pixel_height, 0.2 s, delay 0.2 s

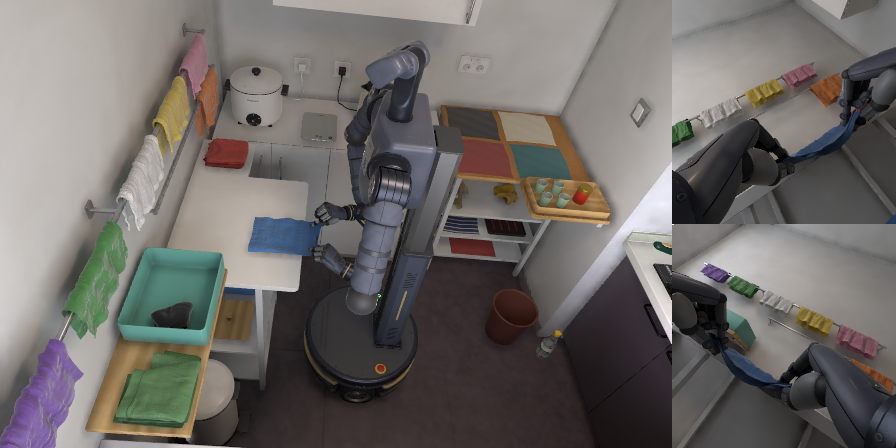R 43 1367 1271, -83 43 -36, -40 -90 -17, 0, tips 15 39 125, 17 52 126, 6 44 68, -10 40 61, -21 40 55. L 40 1367 1136, -81 43 40, 39 90 -19, 0, tips 15 -39 125, 17 -52 126, 6 -45 63, -10 -43 56, -22 -41 51. Base. Camera 1370, 7 73 68, 100 -9 0

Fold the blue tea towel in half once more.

R311221019500500489500t503525490i504477489m500500496r500501496l500501497 L308248019499500489501t502475489i504523489m500500500r500500500l501501501 B500500500
